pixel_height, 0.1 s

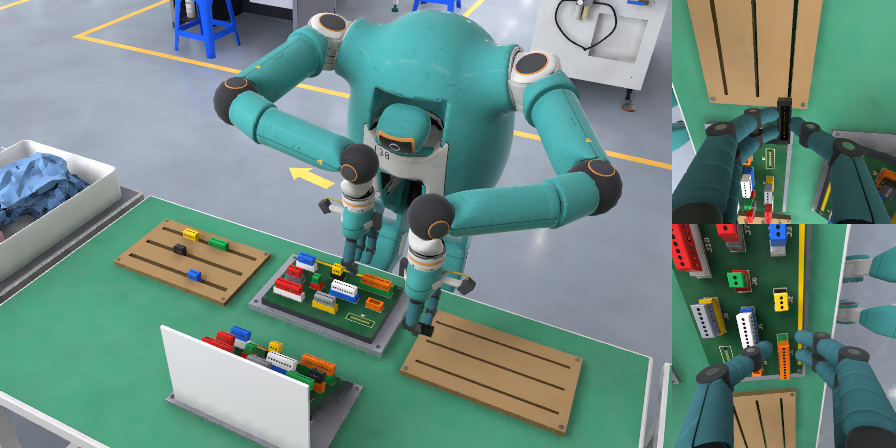R 57 790 969, 4 100 6, 44 -7 90, 24, tips 0 -22 145, 12 20 147, -12 20 147. L 157 780 789, 2 100 4, -45 4 -89, 10, tips 0 14 145, 12 -13 146, -12 -12 147. Base. Camera 880, 1 58 81, 100 -2 0

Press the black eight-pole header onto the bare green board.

R333254089500500500501t500499500i500501500m500501500 L394309101501500498490t500486493i500512495m500513494 B500500500
